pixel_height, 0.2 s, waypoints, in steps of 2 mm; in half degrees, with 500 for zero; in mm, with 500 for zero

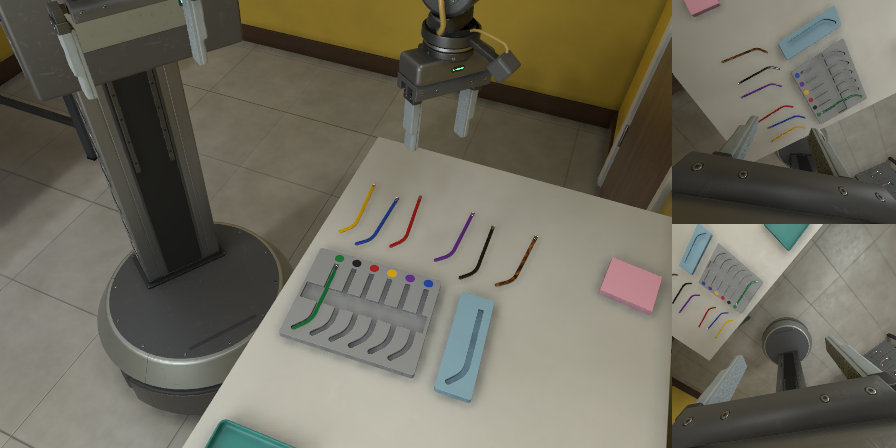R -200 327 531, 0 100 0, -84 0 -54, 110. L 138 483 620, 0 100 -8, -91 -3 -42, 69. Camera 1514, 0 73 68, 100 0 0

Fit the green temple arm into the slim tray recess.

R144066594 L408160503490516499481
